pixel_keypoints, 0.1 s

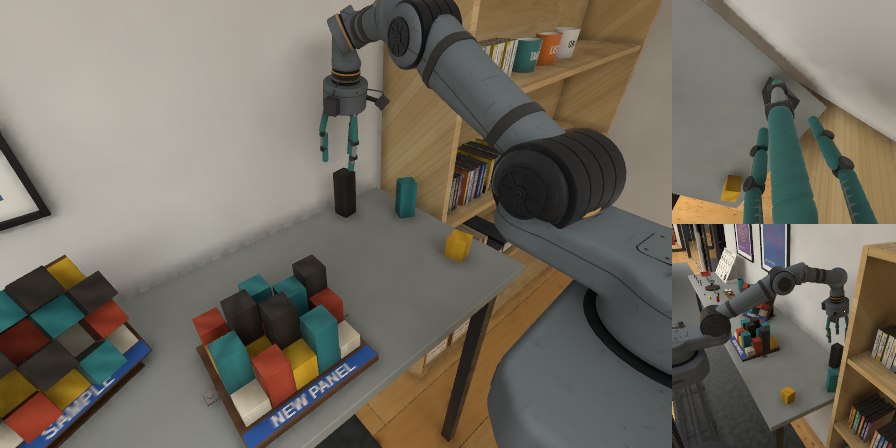R 16 -174 910, -2 72 69, -51 -60 62, 71. Base. Camera 557, -5 -82 -57

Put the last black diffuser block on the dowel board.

R507338507515414507497389506 B500500500
